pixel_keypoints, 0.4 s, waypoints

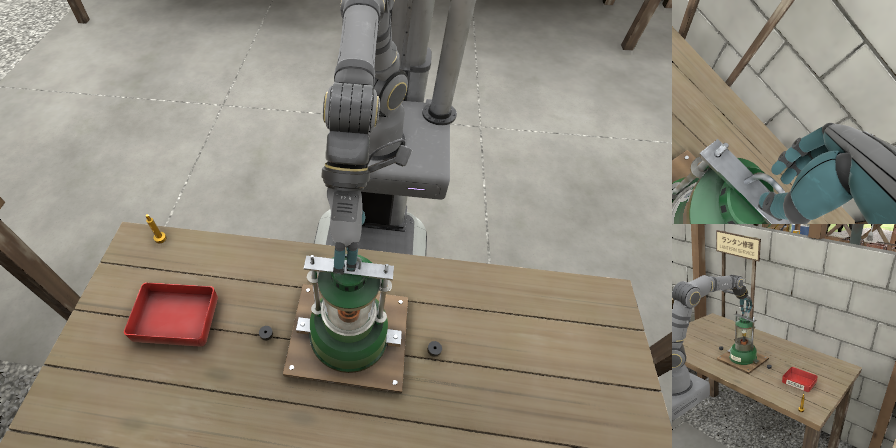R 19 48 666, 2 60 80, -15 79 -59, 20, tips 13 23 104, 18 55 105, 3 56 105. Base. Camera 868, -2 -60 -80

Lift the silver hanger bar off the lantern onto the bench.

R513471500514534495511559505t500506500i500494500m500495500 B500500500
